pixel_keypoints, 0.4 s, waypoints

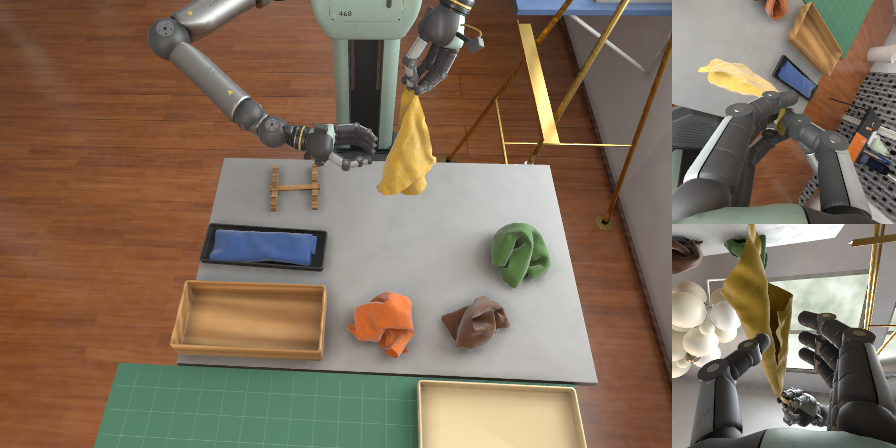R 75 -172 1191, 97 22 -8, 23 -82 52, 31, tips 0 -25 144, 23 24 147, 0 24 147, -23 24 147. L 154 -276 973, -39 78 49, -79 0 -62, 0, tips 0 4 144, 23 5 143, 0 -11 150, -23 3 143. Base. Camera 1870, -4 -54 -84

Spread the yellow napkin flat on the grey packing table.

R499364511541401503547381498t500501500i500499500m500499500r500499500 L607200500t500487493i500500500m500518492r500500500 B500500500
